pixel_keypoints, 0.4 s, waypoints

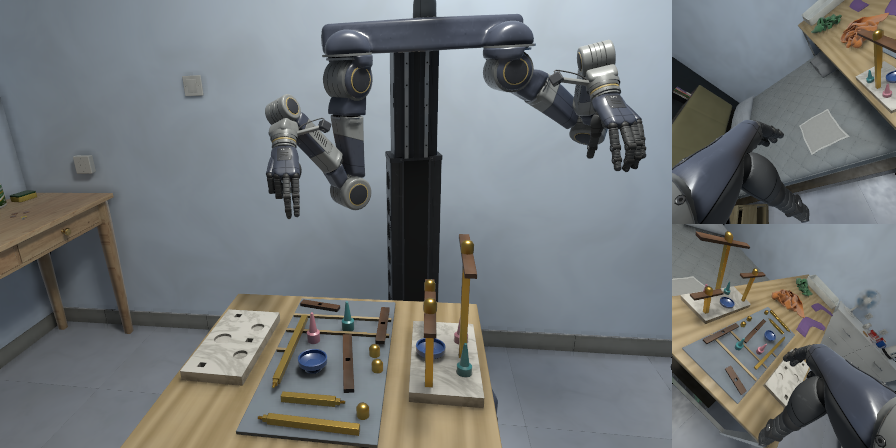R -101 -47 1154, 5 94 34, 4 34 -94, 96, tips 15 -12 123, 24 105 124, 6 106 125, -10 40 72, -22 38 65. L 589 -142 1053, 5 94 34, -4 -34 94, 96, tips 15 12 123, 21 -106 124, 4 -106 125, -13 -107 122, -28 -104 102. Base. Camera 605, -5 -94 -34

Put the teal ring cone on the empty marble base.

R454399496459464491458483503t500512501i500485501m500488500r500500495l501501494 L774318500 B500500500
